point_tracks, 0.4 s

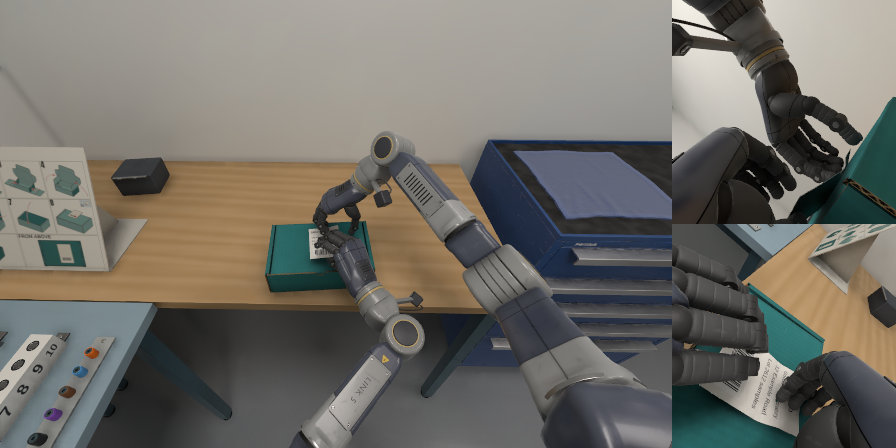R 6 16 686, 4 71 70, -100 2 3, 47, tips 15 16 124, 21 77 125, 4 78 125, -12 79 122, -27 80 109. L -13 58 623, -65 -12 75, 1 99 17, 21, tips 17 -27 124, 21 -62 125, 4 -63 125, -12 -63 122, -28 -65 109. Base. Camera 581, 0 -71 -70
0: (335.8, 191.1, 0.601)
1: (351.0, 229.4, 0.685)
2: (324.0, 230.0, 0.687)
3: (0.015, 0.016, 0.124)
4: (0.021, 0.077, 0.125)
5: (0.004, 0.078, 0.125)
6: (-0.012, 0.079, 0.122)
7: (-0.027, 0.080, 0.109)
10: (369.0, 260.8, 0.533)
11: (329.3, 257.6, 0.626)
12: (329.0, 239.9, 0.620)
13: (0.017, -0.027, 0.124)
14: (0.021, -0.062, 0.125)
15: (0.004, -0.063, 0.125)
16: (-0.012, -0.063, 0.122)
17: (-0.028, -0.065, 0.109)
base: (0.000, 0.000, 0.000)

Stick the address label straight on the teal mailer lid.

0: (335.4, 193.1, 0.606)
1: (352.3, 230.8, 0.689)
2: (323.3, 231.7, 0.692)
3: (0.015, 0.015, 0.124)
4: (0.021, 0.082, 0.126)
5: (0.003, 0.082, 0.127)
6: (-0.013, 0.079, 0.122)
7: (-0.027, 0.081, 0.109)
10: (370.2, 263.7, 0.524)
11: (329.4, 260.7, 0.618)
12: (329.1, 241.2, 0.610)
13: (0.014, -0.026, 0.124)
14: (0.021, -0.065, 0.125)
15: (0.004, -0.065, 0.125)
16: (-0.012, -0.066, 0.122)
17: (-0.028, -0.067, 0.109)
